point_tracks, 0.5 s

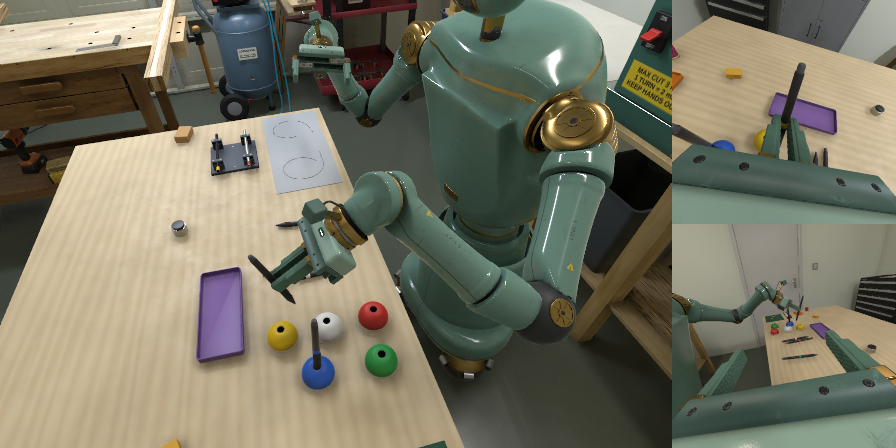R -34 -343 928, 3 75 -66, -100 -3 -9, 110. L -89 87 622, -77 60 24, -30 -66 69, 11. Camera 635, -4 -71 -70
0: (320.2, 53.2, 1.007)
1: (348.1, 78.8, 0.934)
2: (292.9, 75.3, 0.922)
10: (336.8, 233.1, 0.594)
11: (276.5, 270.9, 0.633)
12: (280.4, 285.6, 0.611)

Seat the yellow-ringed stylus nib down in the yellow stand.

0: (320.3, 53.2, 1.007)
1: (348.2, 78.8, 0.933)
2: (292.9, 75.2, 0.922)
10: (346.9, 261.8, 0.614)
11: (276.1, 290.1, 0.622)
12: (278.8, 300.1, 0.608)
